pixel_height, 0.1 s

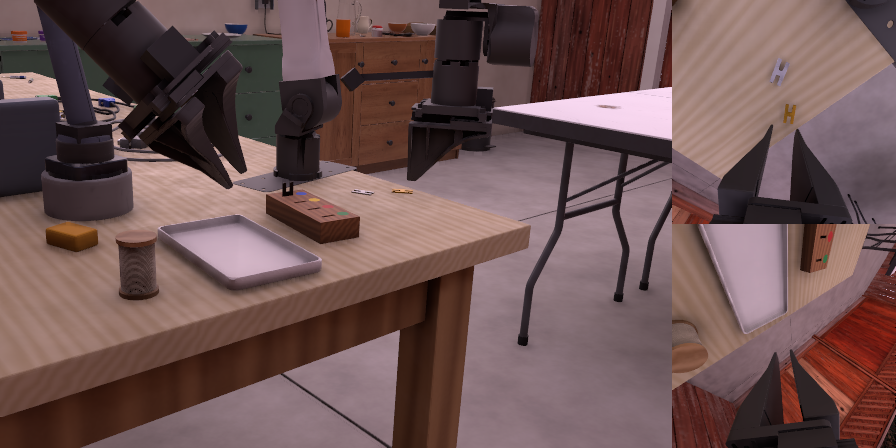R -88 153 618, 70 71 5, 55 -58 59, 16. L 111 225 947, -1 100 -3, 22 3 98, 29. Camera 258, 1 31 95, 100 -3 0

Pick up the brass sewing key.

R227169105 L411172028501497500498
